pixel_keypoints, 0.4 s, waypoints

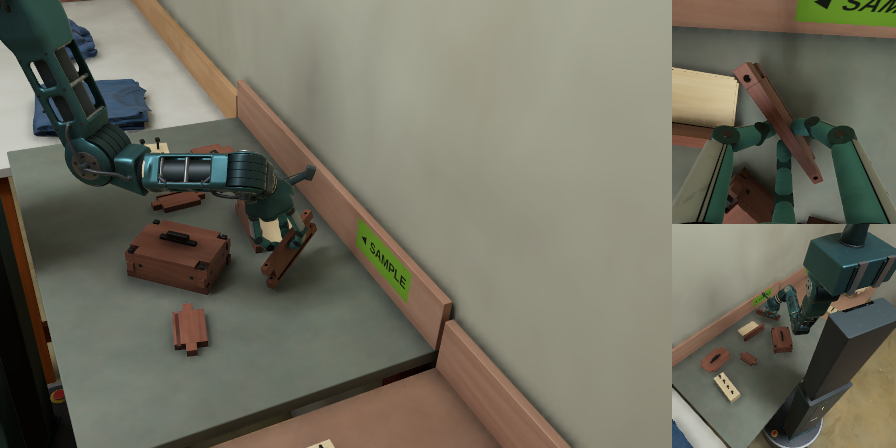R -99 32 1328, 21 71 67, 1 68 -73, 18, tips 0 -16 151, 16 9 152, -14 8 151. Base. Camera 860, 7 -82 -56

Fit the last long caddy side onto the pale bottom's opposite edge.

R428449519452503516458511525t500502499i493496497m503498498 B500500500
